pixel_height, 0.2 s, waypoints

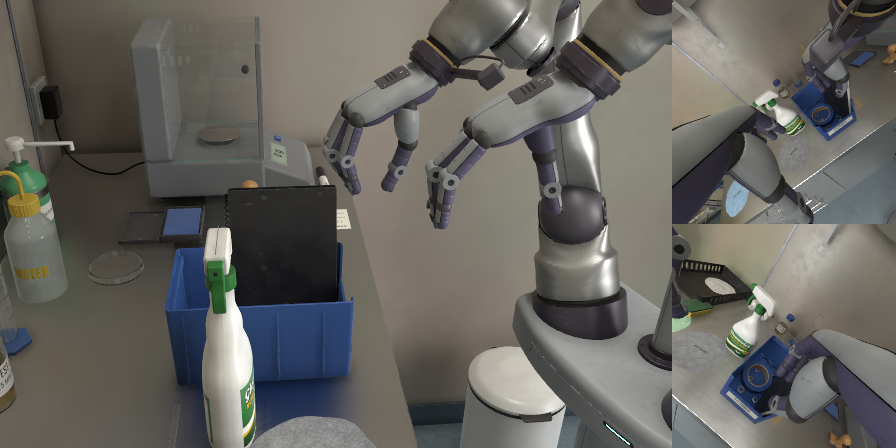R 49 389 816, -9 100 -2, -96 -9 -25, 29, tips 17 28 137, 25 74 138, 5 75 138, -14 75 134. L 174 345 671, 0 100 0, 100 0 5, 106, tips 17 12 136, 28 -115 137, 6 -116 138, -18 -116 134. Camera 643, 1 48 87, 100 -1 0

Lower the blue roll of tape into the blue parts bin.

R388152288500492497501t500500500i500500500m500500500r500499500 L495202298500500500500
